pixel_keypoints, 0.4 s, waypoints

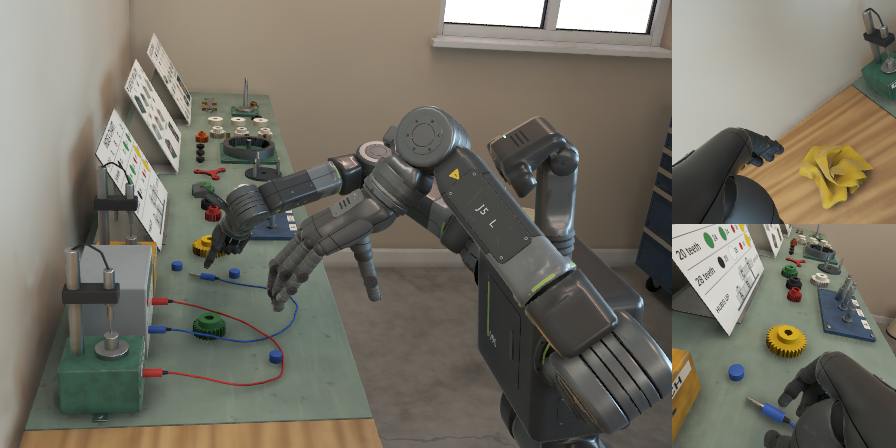R -276 75 1709, -48 80 36, 6 -37 93, 15, tips 15 26 124, 15 68 125, 6 43 74, -10 40 66, -22 39 60. L -11 82 933, -7 92 38, 99 1 17, 96, tips 15 12 123, 21 -106 124, 4 -106 125, -13 -107 122, -28 -104 102. Base. Camera 1663, 8 -92 -38

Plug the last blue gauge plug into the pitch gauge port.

R399482505374552506377543506t500499501i500500500m500500500r500500499l501500499 L497461500537599500442600500 B500500500
